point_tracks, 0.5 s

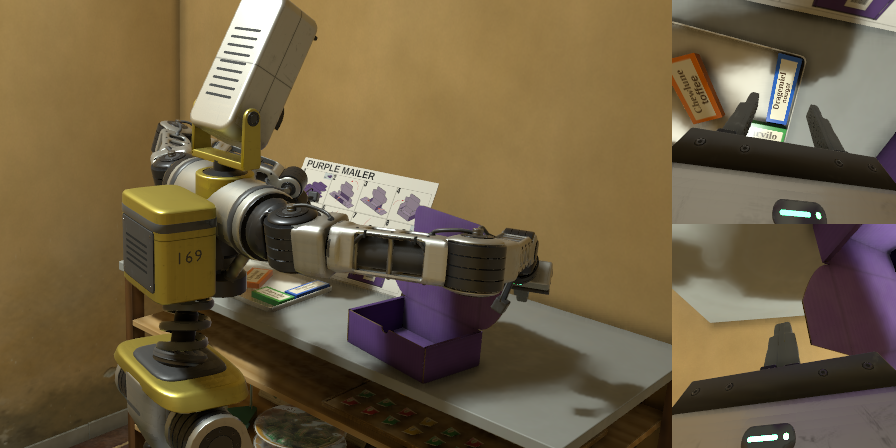R 361 137 1721, 22 46 86, -94 -14 32, 0. L -74 89 2133, 13 88 46, 76 21 -62, 65. Base. Camera 768, 5 -96 -28
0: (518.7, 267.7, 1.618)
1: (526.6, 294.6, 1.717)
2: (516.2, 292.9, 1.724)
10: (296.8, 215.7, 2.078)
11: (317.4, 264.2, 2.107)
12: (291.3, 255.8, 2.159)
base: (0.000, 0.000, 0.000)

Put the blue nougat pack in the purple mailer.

0: (518.8, 267.8, 1.618)
1: (526.8, 294.7, 1.718)
2: (516.2, 293.0, 1.724)
10: (293.9, 238.0, 2.111)
11: (312.1, 284.8, 2.143)
12: (290.4, 277.4, 2.187)
